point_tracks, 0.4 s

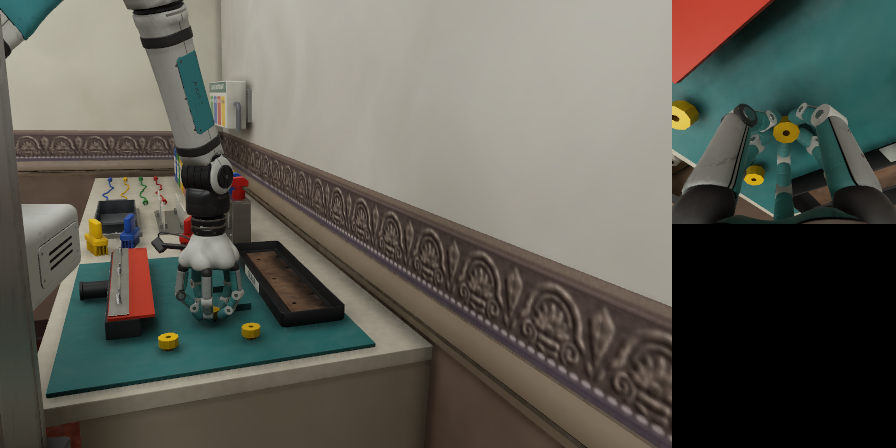R -229 160 957, -3 97 23, 90 -7 42, 25, tips 0 -19 146, 21 -6 146, 12 19 146, -12 16 146, -16 -6 145. Camera 411, 3 -97 -23
0: (208.4, 247.1, 0.929)
1: (197.4, 312.0, 0.947)
2: (222.1, 308.5, 0.966)
3: (0.000, -0.019, 0.146)
4: (0.021, -0.006, 0.146)
5: (0.012, 0.019, 0.146)
6: (-0.012, 0.016, 0.146)
7: (-0.016, -0.006, 0.145)

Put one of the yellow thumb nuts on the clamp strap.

0: (208.2, 241.7, 0.927)
1: (201.3, 306.2, 0.948)
2: (218.0, 303.9, 0.961)
3: (0.000, -0.002, 0.136)
4: (-0.005, 0.002, 0.130)
5: (-0.003, -0.004, 0.130)
6: (0.003, -0.004, 0.130)
7: (0.006, 0.002, 0.131)
